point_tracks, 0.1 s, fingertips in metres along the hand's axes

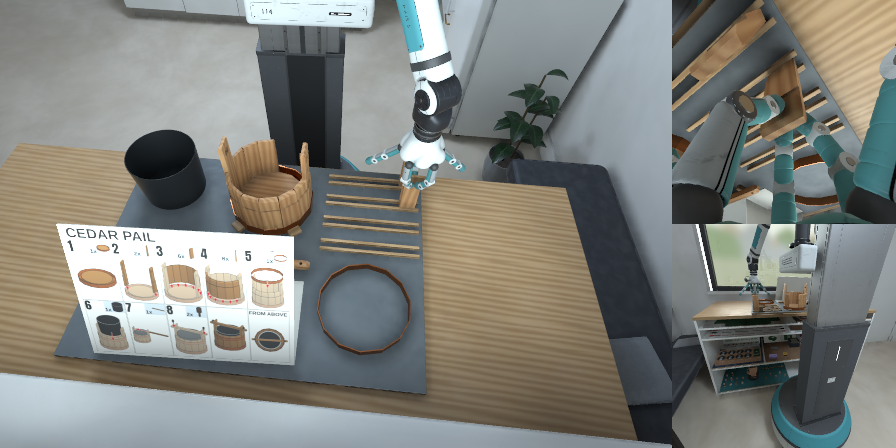R 189 -108 973, -1 56 83, -9 83 -56, 13, tips 0 -13 147, 113 -37 129, 9 12 147, -9 12 147, -112 -36 130. Base. Camera 1704, 2 -56 -83
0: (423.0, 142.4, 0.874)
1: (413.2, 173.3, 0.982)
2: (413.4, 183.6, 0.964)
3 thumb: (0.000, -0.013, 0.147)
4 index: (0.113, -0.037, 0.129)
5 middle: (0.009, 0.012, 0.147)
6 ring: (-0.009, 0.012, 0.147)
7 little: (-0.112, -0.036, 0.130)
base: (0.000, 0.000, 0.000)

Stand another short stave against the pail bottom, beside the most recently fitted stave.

0: (421.8, 145.2, 0.882)
1: (412.3, 177.5, 0.987)
2: (412.5, 183.8, 0.975)
3 thumb: (0.000, -0.011, 0.146)
4 index: (0.112, -0.037, 0.129)
5 middle: (0.008, 0.010, 0.146)
6 ring: (-0.008, 0.011, 0.146)
7 little: (-0.113, -0.037, 0.130)
